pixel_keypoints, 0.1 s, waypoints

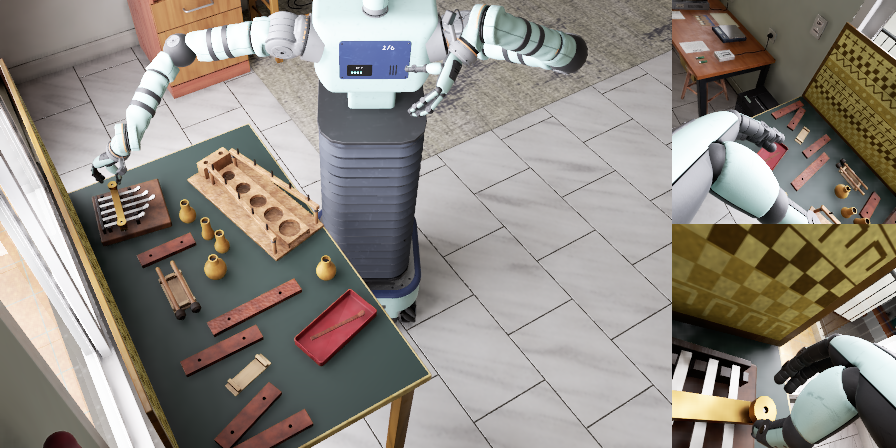R -653 -126 1955, 1 62 78, -98 -14 12, 37, tips 12 15 104, 18 64 105, 3 65 105. L 161 -286 1444, -85 19 49, -6 -96 25, 81, tips 13 10 103, 18 -89 104, 3 -89 105. Base. Camera 1535, -1 -62 -78

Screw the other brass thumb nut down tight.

R266408482289445489266457476t499500500i500501500m500501500 L626274500572267500576331500 B500500500
